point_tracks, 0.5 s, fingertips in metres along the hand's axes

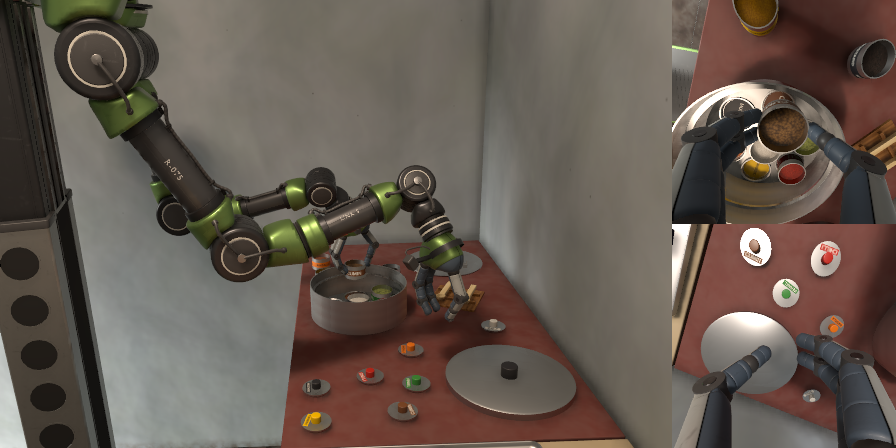R 199 163 1101, 4 95 31, -60 -22 77, 27, tips 0 -23 145, 12 22 147, -12 21 147. L 49 102 1477, 8 91 40, 94 -21 28, 46, tips 0 32 145, 12 -31 146, -12 -32 147. Base. Camera 1448, -3 -95 -30
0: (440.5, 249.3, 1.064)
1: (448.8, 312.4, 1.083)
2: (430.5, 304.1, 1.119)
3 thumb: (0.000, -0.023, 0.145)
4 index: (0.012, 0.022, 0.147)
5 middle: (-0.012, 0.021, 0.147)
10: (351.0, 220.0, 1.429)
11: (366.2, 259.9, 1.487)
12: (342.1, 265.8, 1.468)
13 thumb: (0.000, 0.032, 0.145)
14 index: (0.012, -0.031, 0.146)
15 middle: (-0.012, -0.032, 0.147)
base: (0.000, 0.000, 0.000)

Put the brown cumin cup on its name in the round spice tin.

0: (440.4, 249.3, 1.065)
1: (448.8, 312.4, 1.083)
2: (430.4, 304.1, 1.120)
3 thumb: (0.000, -0.023, 0.146)
10: (351.1, 242.3, 1.447)
11: (363.8, 281.5, 1.503)
12: (344.9, 286.3, 1.488)
13 thumb: (0.000, 0.031, 0.145)
15 middle: (-0.012, -0.031, 0.147)
